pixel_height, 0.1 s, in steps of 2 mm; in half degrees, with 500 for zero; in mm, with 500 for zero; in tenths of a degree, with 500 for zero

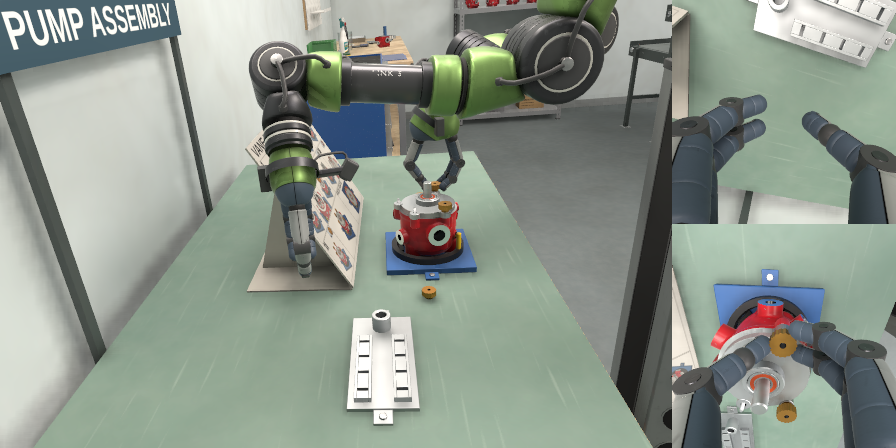R 162 342 911, 1 100 0, 100 -1 6, 15, tips 0 -19 144, 12 13 145, -12 13 145. L -72 317 597, 0 100 0, 12 0 -99, 30, tips 0 24 145, 12 -23 147, -12 -23 146. Base. Camera 1319, -4 41 91, 100 9 0

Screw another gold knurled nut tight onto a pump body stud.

R434181489499568501485t500510496i500493498m500493498 L302256501t500500500i500500500m500500500 B500500500
